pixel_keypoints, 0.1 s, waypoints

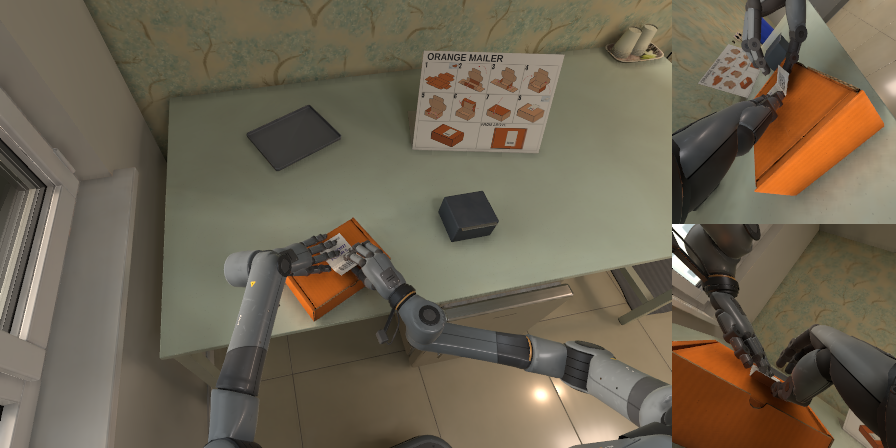R 42 95 931, -50 -15 85, -34 -87 -35, 23, tips 16 26 124, 25 65 125, 6 65 124, -14 65 121. L -91 120 984, -3 36 93, -83 51 -22, 31, tips 58 -103 74, 34 -146 93, 6 -156 98, -22 -144 97. Base. Camera 1938, 2 -55 -84

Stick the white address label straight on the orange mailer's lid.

R547577502520570502513544499t500500500i500500500m500500500r500500500 L463550506458576506470565504t500500500i499503504m500505505 B500500499
